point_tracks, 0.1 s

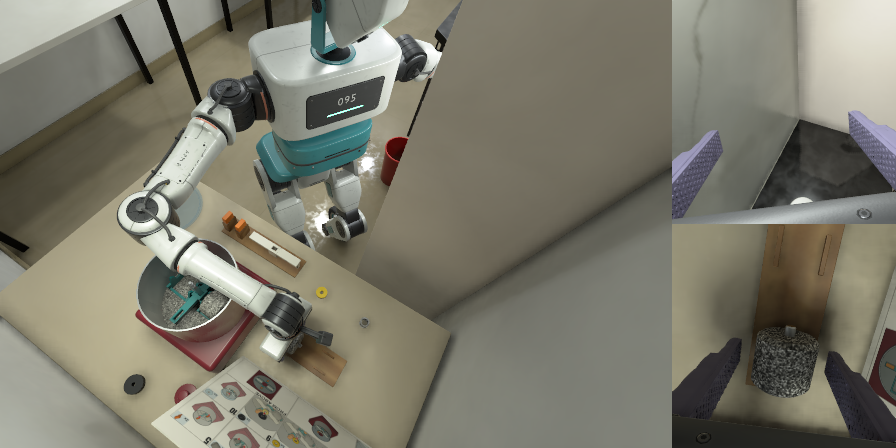R -115 288 784, -8 49 87, -49 74 -46, 85. L 485 -243 747, -10 99 3, -99 -10 -10, 128. Base. Camera 1627, 8 -49 -87
0: (286.7, 328.4, 0.680)
1: (300.5, 319.3, 0.809)
2: (277.1, 357.3, 0.760)
10: (544.0, 70.9, 0.744)
11: (509.0, 117.3, 0.739)
12: (566.1, 125.5, 0.755)
base: (0.000, 0.000, 0.000)

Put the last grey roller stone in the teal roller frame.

0: (286.7, 328.4, 0.680)
1: (296.3, 326.2, 0.799)
2: (281.8, 349.7, 0.769)
